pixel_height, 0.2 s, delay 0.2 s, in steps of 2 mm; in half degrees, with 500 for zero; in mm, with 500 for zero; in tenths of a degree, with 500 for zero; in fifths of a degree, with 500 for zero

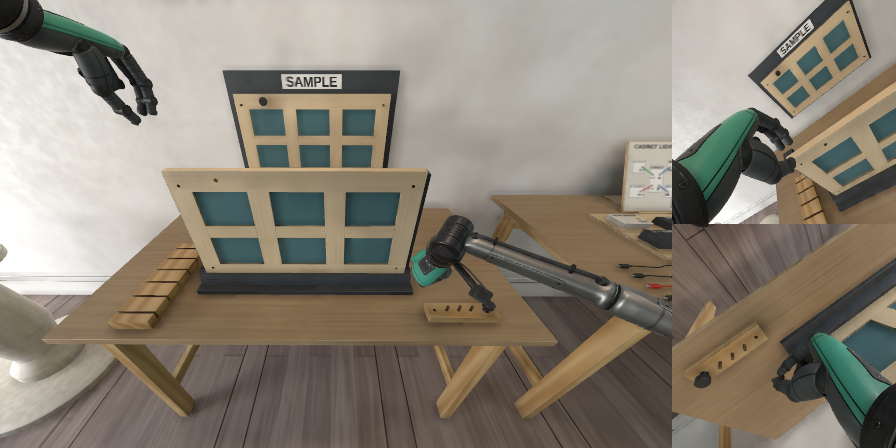R 276 439 411, 67 57 47, -68 73 8, 0, tips 15 37 125, 16 55 125, 6 44 69, -10 41 61, -22 40 56. L -332 52 419, 0 95 30, -5 30 -95, 17, tips 15 -31 124, 24 -63 125, 6 -63 125, -10 -40 66, -21 -39 59. Base. Head 0 28. Camera 1338, 0 56 83, 100 0 0

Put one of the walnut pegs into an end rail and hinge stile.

R435266445499452462500t501505499i501495499m500500500r500500500l500500500 L138110643500500500501t500500500i500500500m500500500r500500500l500500500 B500500500
